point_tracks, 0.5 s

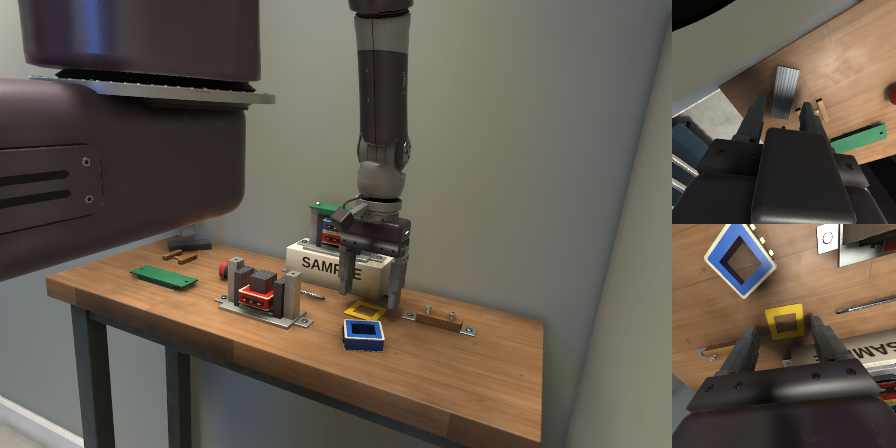R 53 107 706, -7 96 26, -88 -18 44, 72. L -311 5 929, 4 94 34, 45 29 -84, 50. Base. Camera 323, 7 -96 -27
0: (376.0, 217.4, 0.676)
1: (396.1, 298.7, 0.686)
2: (342.5, 284.0, 0.727)
10: (175.4, 168.7, 0.888)
11: (187.6, 230.7, 0.899)
12: (181.8, 220.9, 0.958)
base: (0.000, 0.000, 0.000)

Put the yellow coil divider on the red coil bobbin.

0: (373.8, 223.7, 0.679)
1: (393.9, 304.4, 0.690)
2: (340.8, 289.5, 0.730)
10: (175.4, 168.8, 0.888)
11: (187.6, 230.7, 0.899)
12: (181.8, 220.9, 0.958)
